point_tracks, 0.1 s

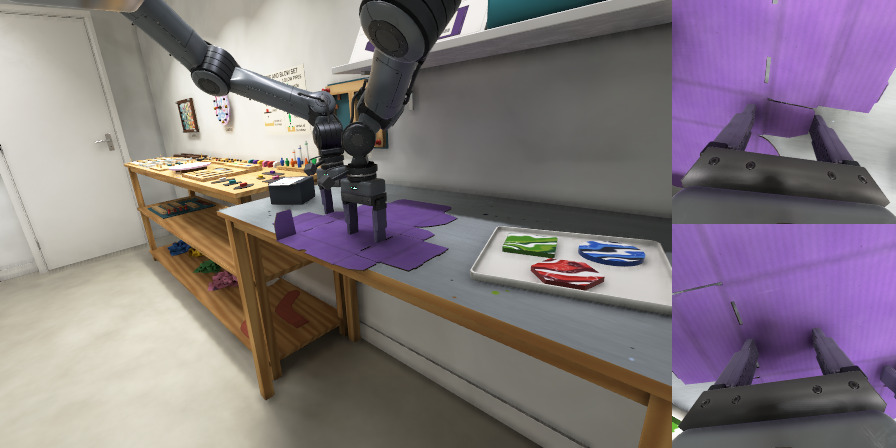R 68 18 788, 9 95 31, -64 -18 74, 76. L 7 -37 973, 14 96 25, -64 -11 76, 77. Base. Camera 1083, -9 -95 -31
0: (361.1, 179.0, 0.751)
1: (380.5, 235.3, 0.753)
2: (350.5, 227.0, 0.824)
10: (331.6, 167.2, 0.943)
11: (327.0, 208.4, 1.010)
12: (349.1, 211.2, 0.936)
base: (0.000, 0.000, 0.000)

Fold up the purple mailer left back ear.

0: (361.1, 182.9, 0.752)
1: (380.4, 239.0, 0.754)
2: (350.5, 230.3, 0.826)
10: (330.6, 164.0, 0.941)
11: (327.2, 206.3, 1.005)
12: (349.0, 207.5, 0.930)
